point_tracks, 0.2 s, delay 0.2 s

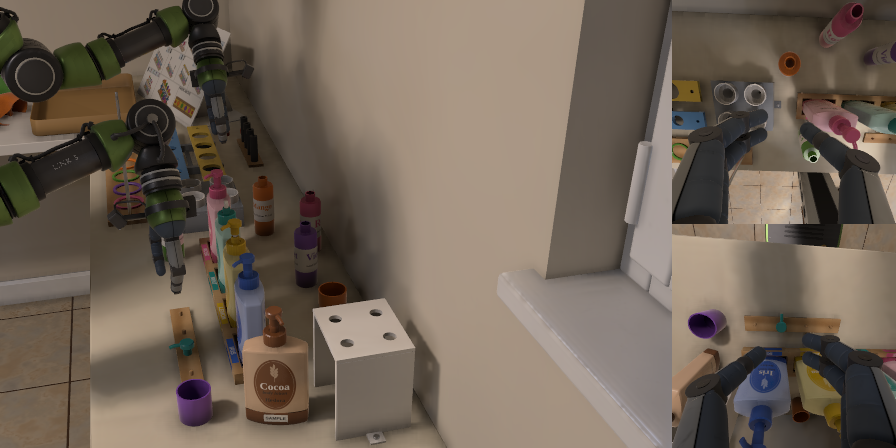R -261 81 1269, -2 87 50, -40 -47 79, 39, tips 0 -28 145, 12 28 146, -12 27 147. L -235 -191 1636, 9 88 48, 21 45 -87, 35, tips 0 27 145, 12 -26 146, -12 -26 147. Base. Camera 812, 0 -89 -45
0: (164.5, 207.9, 1.209)
1: (175.2, 283.7, 1.245)
2: (166.5, 264.5, 1.292)
3: (0.000, -0.028, 0.145)
4: (0.012, 0.028, 0.146)
5: (-0.012, 0.027, 0.147)
10: (210.7, 73.4, 1.579)
11: (221.5, 134.6, 1.612)
12: (219.2, 125.2, 1.660)
13: (0.000, 0.027, 0.145)
14: (0.012, -0.026, 0.146)
15: (-0.012, -0.026, 0.147)
base: (0.000, 0.000, 0.000)

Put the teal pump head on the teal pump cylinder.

0: (165.6, 224.8, 1.222)
1: (175.2, 299.9, 1.256)
2: (168.9, 279.9, 1.305)
5: (-0.012, 0.028, 0.147)
10: (210.7, 73.4, 1.580)
11: (221.5, 134.6, 1.612)
12: (219.2, 125.2, 1.661)
13: (0.000, 0.026, 0.145)
